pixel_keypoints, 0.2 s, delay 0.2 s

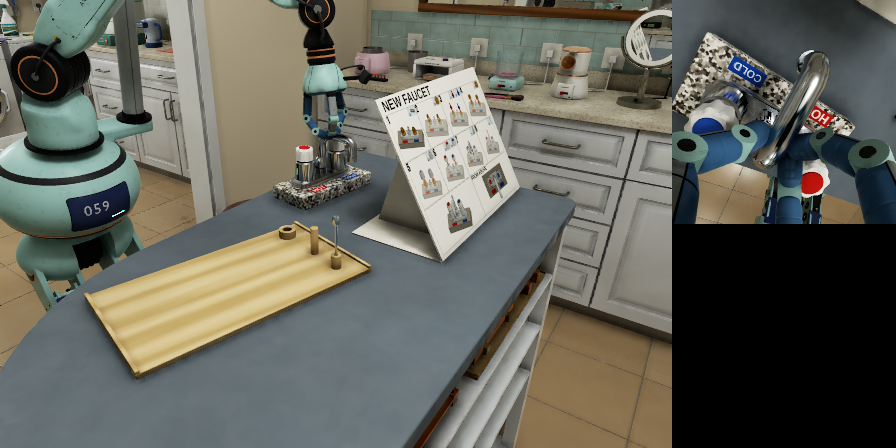R -14 -196 1091, 10 93 36, -65 33 -68, 10, tips 0 -20 146, 6 8 141, -5 8 141. Camera 1292, 0 -89 -45

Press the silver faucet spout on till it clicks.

R483280506496361503484367500t500533479i487477485m512477486
